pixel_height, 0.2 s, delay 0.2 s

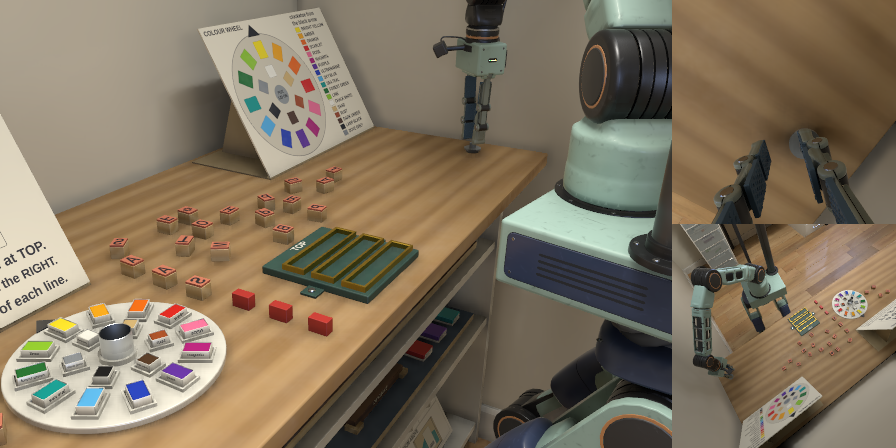R 284 383 1350, 0 100 1, -31 -1 95, 31. Base. Camera 435, 0 40 92, 100 0 0

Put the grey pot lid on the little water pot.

R473130047 B500500500
